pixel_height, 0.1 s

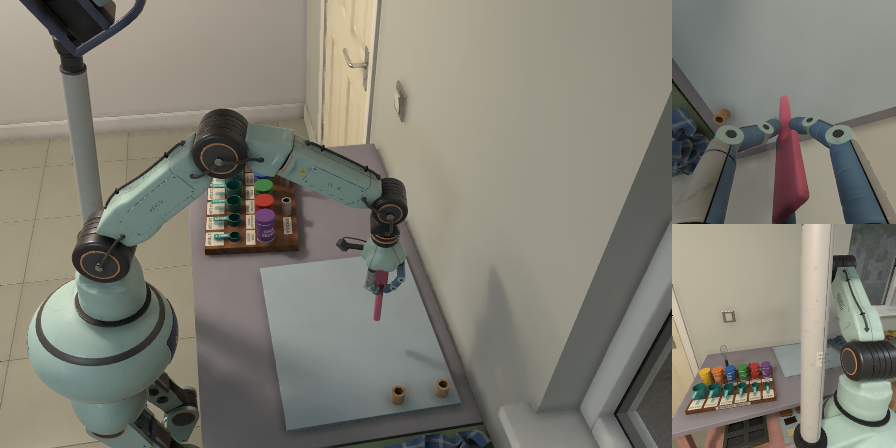R 142 1148 1055, 1 100 0, 63 -1 78, 11, tips 0 -12 146, 13 8 146, -12 7 146. Base. Camera 1344, 3 67 74, 100 -4 0

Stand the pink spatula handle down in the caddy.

R367269199500511500489t500518490i478487485m522488485 B500500500
